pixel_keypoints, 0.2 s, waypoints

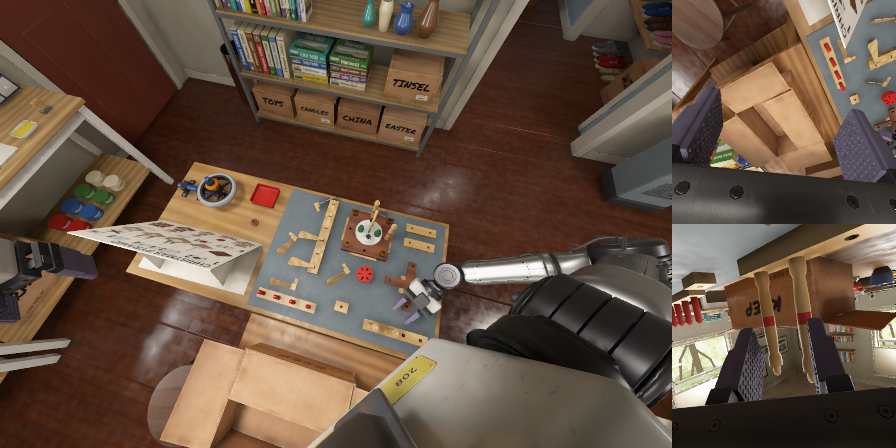R 201 266 675, -67 69 26, 63 72 -29, 38. L -416 90 321, 0 38 93, 82 -53 22, 94. Base. Head -35 68. Camera 833, 0 -38 -93

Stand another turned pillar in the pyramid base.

R593601492556630488572653489 L101571500 B500500500
